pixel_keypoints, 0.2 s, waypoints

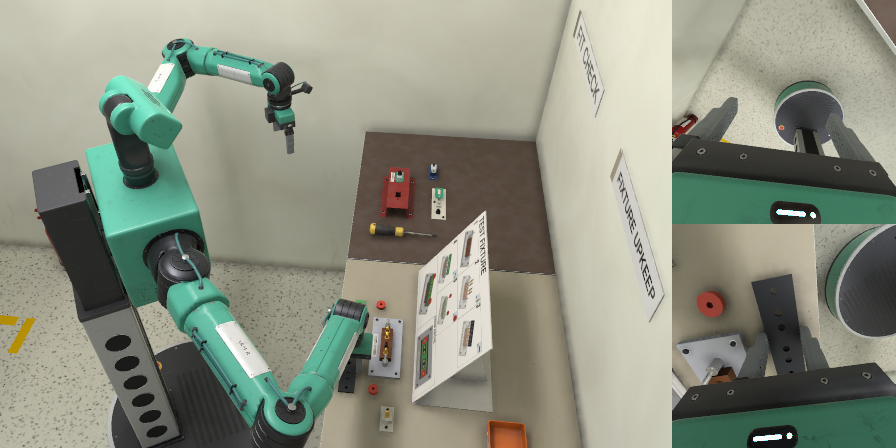R 32 358 1641, 1 70 71, -99 -8 9, 39. L -158 -257 1953, 1 70 71, 39 65 -65, 110. Base. Camera 1437, -2 -70 -71

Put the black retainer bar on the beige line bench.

R512670502521712502502710501 L444321500454389500440353500 B500500500
